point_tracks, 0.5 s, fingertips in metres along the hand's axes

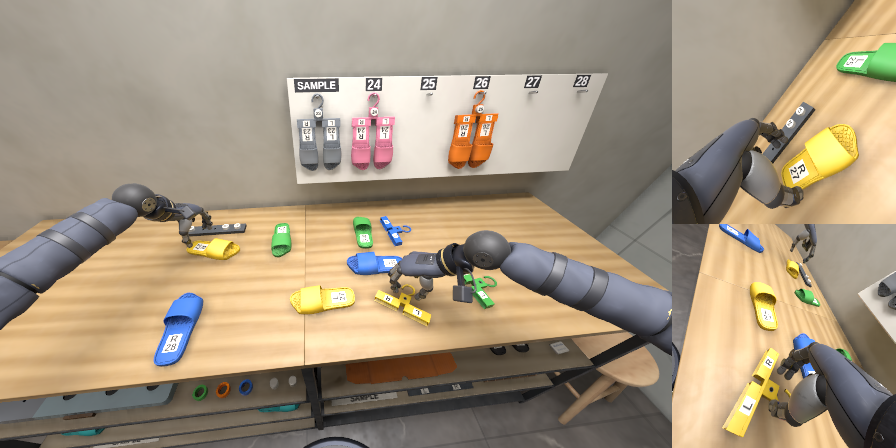R 182 171 574, 0 76 64, -86 -33 39, 38, tips 15 19 125, 24 72 126, 6 72 126, -10 41 57, -22 42 52. L -425 32 693, -10 75 65, -17 63 -76, 68, tips 15 -5 124, 23 -89 126, 6 -88 125, -10 -40 66, -21 -39 60. Base. Head -1 40. Camera 541, 0 -77 -64
0: (417.2, 258.9, 0.496)
1: (417.6, 295.1, 0.562)
2: (395.2, 284.9, 0.585)
3 thumb: (0.015, 0.019, 0.125)
4 index: (0.024, 0.072, 0.126)
5 middle: (0.006, 0.072, 0.126)
6 ring: (-0.010, 0.041, 0.057)
7 little: (-0.022, 0.042, 0.052)
10: (184.6, 201.6, 0.615)
11: (188.0, 243.2, 0.659)
12: (206.1, 224.1, 0.726)
13 thumb: (0.015, -0.005, 0.124)
14 index: (0.023, -0.089, 0.126)
15 middle: (0.006, -0.088, 0.125)
16 ring: (-0.010, -0.040, 0.066)
17 little: (-0.021, -0.039, 0.060)
base: (0.000, 0.000, 0.000)
head: (-0.017, 0.697)

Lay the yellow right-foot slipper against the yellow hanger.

0: (420.6, 247.7, 0.474)
1: (425.3, 288.8, 0.535)
2: (393.2, 274.8, 0.567)
3 thumb: (0.015, 0.009, 0.124)
4 index: (0.024, 0.084, 0.126)
5 middle: (0.006, 0.084, 0.126)
6 ring: (-0.010, 0.040, 0.064)
7 little: (-0.021, 0.039, 0.059)
10: (187.0, 204.1, 0.620)
11: (190.1, 245.2, 0.665)
12: (208.2, 226.0, 0.732)
14 index: (0.024, -0.089, 0.126)
16 ring: (-0.010, -0.040, 0.065)
base: (0.000, 0.000, 0.001)
